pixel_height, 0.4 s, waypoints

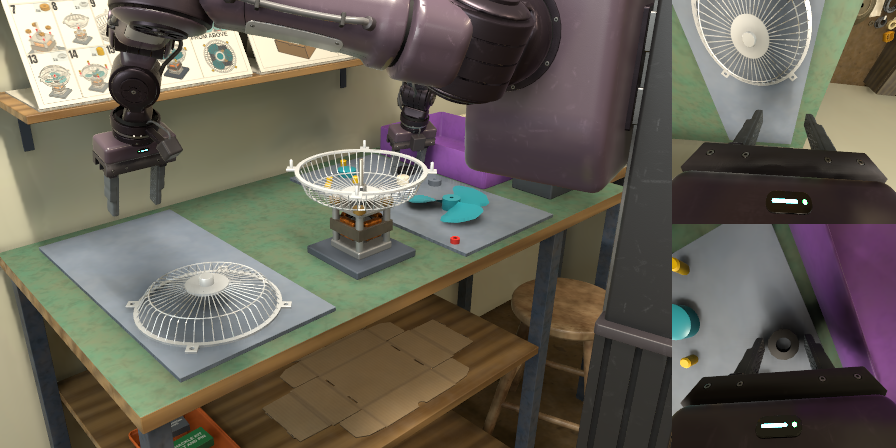R 171 567 1617, -9 97 24, 94 0 35, 57. L -318 391 976, -20 96 22, -75 0 -66, 60. Base. Camera 589, 0 41 91, 100 1 0

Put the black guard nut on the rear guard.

R405167022500501500460 L134200198500500500500 B500500500
